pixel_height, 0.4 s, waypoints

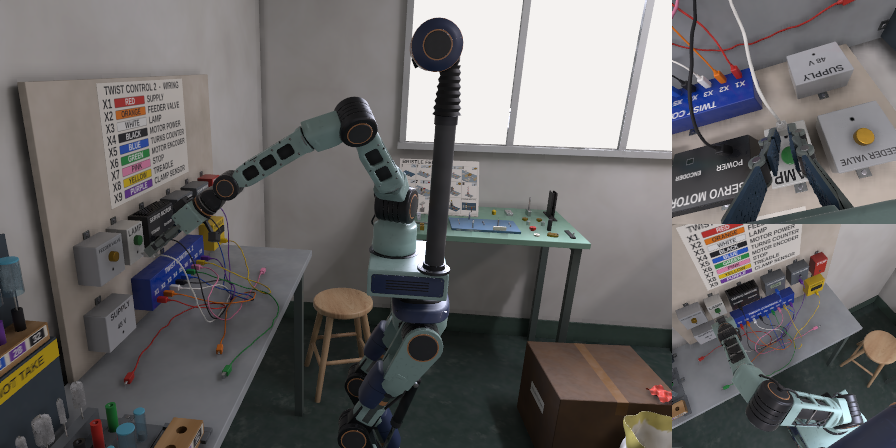R -475 473 1249, -76 64 10, -13 -1 -99, 15. Base. Camera 744, 1 30 95, 100 -2 0

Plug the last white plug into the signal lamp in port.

R147245273500499501485 B500500500
